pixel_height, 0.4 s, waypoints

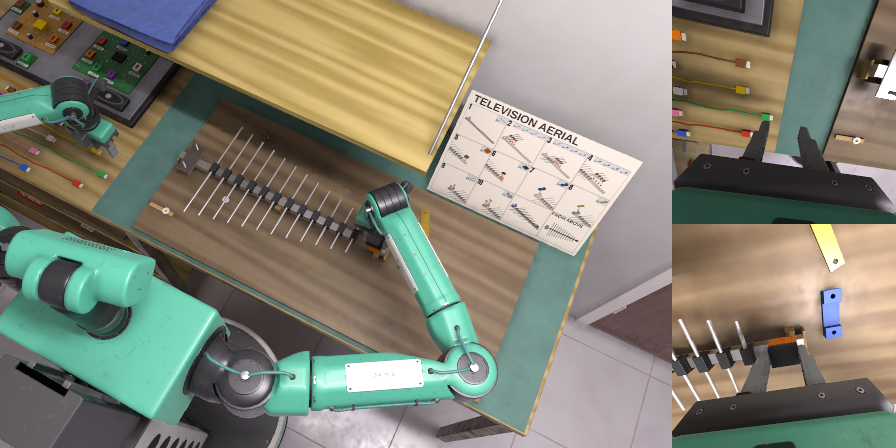R 150 1255 500, 0 100 -1, 89 0 -45, 39. L -525 1220 722, 1 100 1, 89 0 -45, 40. Base. Camera 1343, 4 92 40, 100 -4 0

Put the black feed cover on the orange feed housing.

R375240083501500501515 L104147122 B500500500
